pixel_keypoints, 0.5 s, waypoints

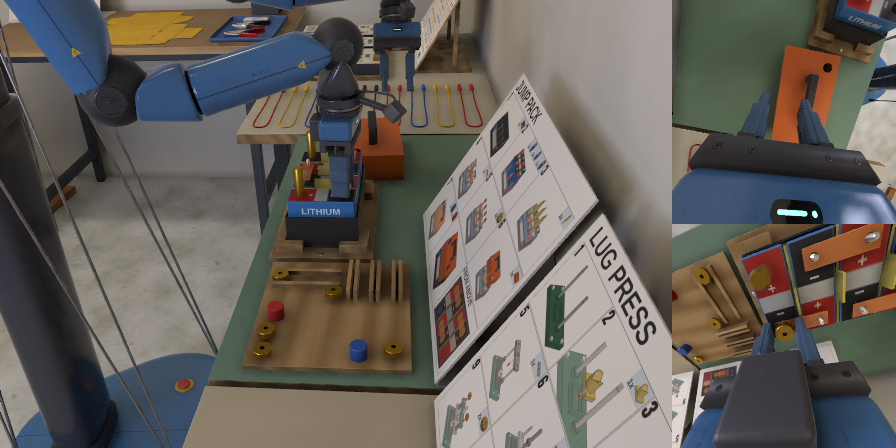R 11 -66 1003, 4 86 51, 19 -51 84, 33. L 127 -286 1279, 3 99 11, -100 2 4, 40. Base. Camera 570, -4 -86 -51

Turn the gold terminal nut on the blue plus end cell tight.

R503334500506445508507432492 L559203500 B500500500
